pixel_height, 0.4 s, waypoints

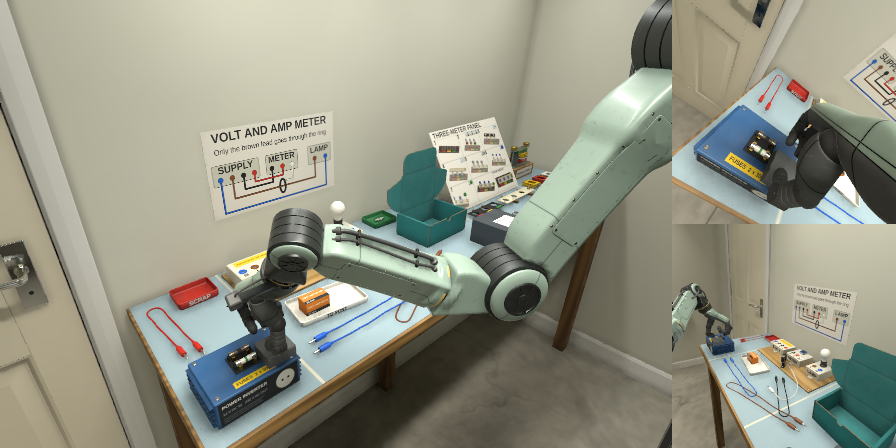R -141 483 537, 5 100 -5, -63 7 78, 26, tips 21 25 130, 22 87 131, 8 52 89, -14 48 80. Base. Camera 572, -1 43 90, 100 2 0

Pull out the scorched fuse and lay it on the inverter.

R242343087491500493486t501509499i501489499m500500500r500500500
